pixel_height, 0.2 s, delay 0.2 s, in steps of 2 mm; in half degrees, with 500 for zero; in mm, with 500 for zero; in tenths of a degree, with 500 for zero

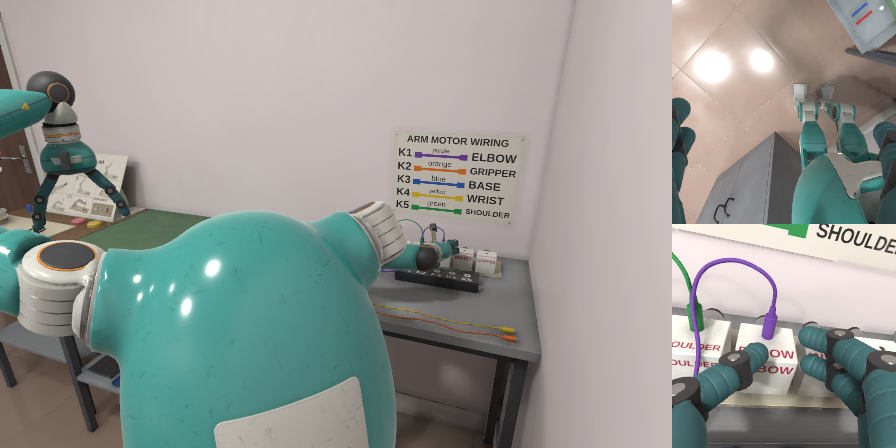R 338 540 1180, 45 25 86, 88 -25 -39, 22, tips 0 -20 145, 12 18 146, -12 19 147. L -510 274 763, 0 100 0, 91 0 42, 126, tips 0 75 145, 12 -74 147, -12 -74 147. Base. Camera 1453, 0 36 93, 100 1 0

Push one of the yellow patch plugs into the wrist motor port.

R446246462465508500501t500500500i500500500m500500500 L082214590 B500500500
